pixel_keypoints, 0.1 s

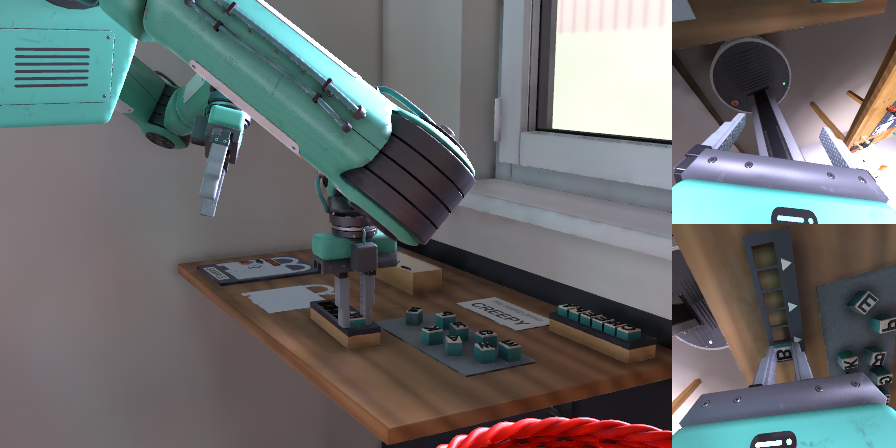R 27 132 1169, 1 98 20, 93 -9 35, 23. L -179 -35 1156, -20 95 -22, 16 -19 -97, 110. Camera 393, -1 -98 -19

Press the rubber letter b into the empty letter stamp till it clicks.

R517515500511638504524635497 L392344500
